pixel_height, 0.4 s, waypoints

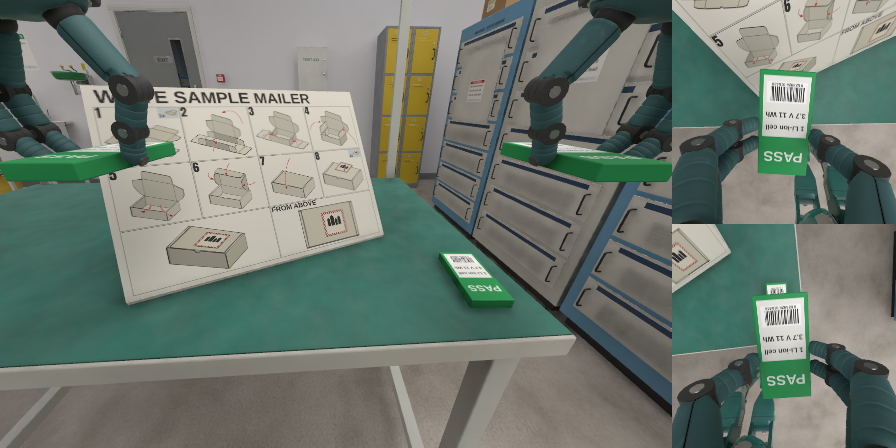R 218 33 223, 0 99 15, 100 0 -1, 51, tips 0 -34 145, 12 34 146, -12 34 146. L -212 32 220, 0 99 13, 100 0 -1, 51, tips 0 34 145, 12 -33 146, -12 -33 146. Base. Head 0 26. Camera 241, 0 43 90, 100 0 0

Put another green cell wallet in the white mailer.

R584146207500500500485t500517496i500485497m500488498 L090146208500500500485t500484497i500514497m500513498 B498570501
